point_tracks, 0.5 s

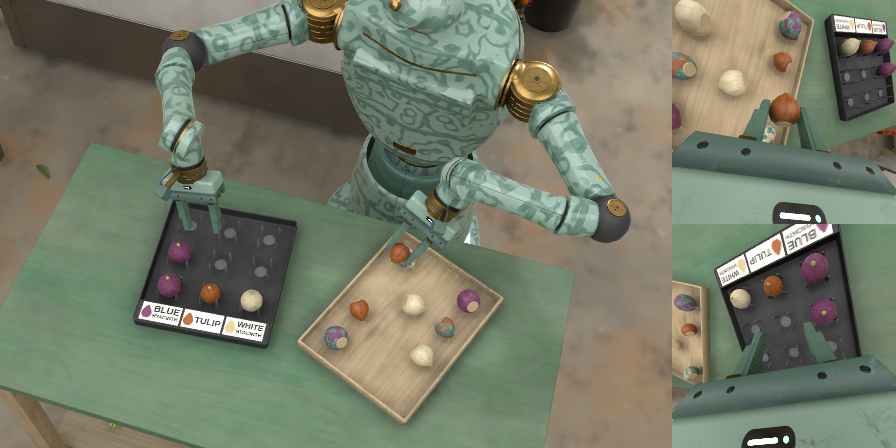R -270 1 1878, 10 81 58, -95 -9 29, 54. L 132 55 1879, -55 67 50, -76 -64 2, 39. Base. Camera 1739, 3 -53 -85
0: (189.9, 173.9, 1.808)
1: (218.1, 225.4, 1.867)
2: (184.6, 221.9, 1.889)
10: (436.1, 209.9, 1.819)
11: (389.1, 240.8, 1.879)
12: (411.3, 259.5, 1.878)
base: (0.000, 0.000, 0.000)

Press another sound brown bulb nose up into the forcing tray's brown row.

0: (213.2, 180.2, 1.749)
1: (264.4, 217.1, 1.799)
2: (238.9, 215.6, 1.849)
10: (406.1, 221.6, 1.814)
11: (346.5, 226.0, 1.855)
12: (355.2, 250.7, 1.860)
